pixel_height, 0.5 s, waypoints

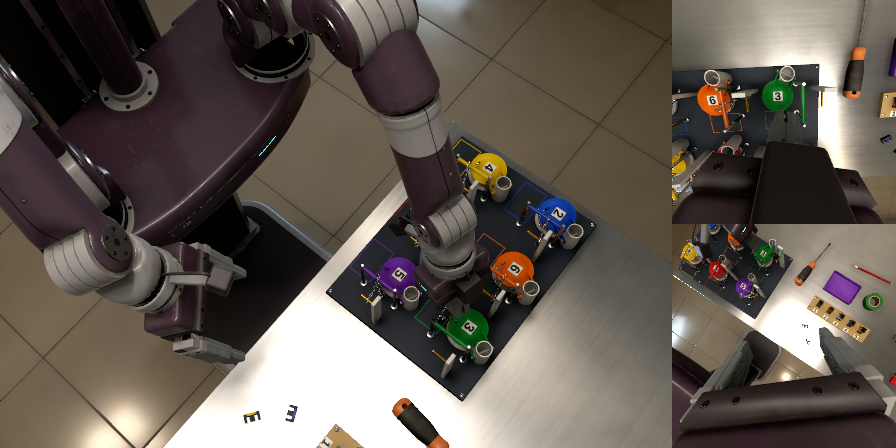R -177 820 241, 43 90 -1, 4 -3 -100, 94. L 117 1010 305, 15 97 -21, -81 0 -59, 3. Base. Camera 1121, -6 92 40, 100 6 0

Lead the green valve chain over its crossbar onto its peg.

R230313301500498500500 L454309143467506476497 B500500500
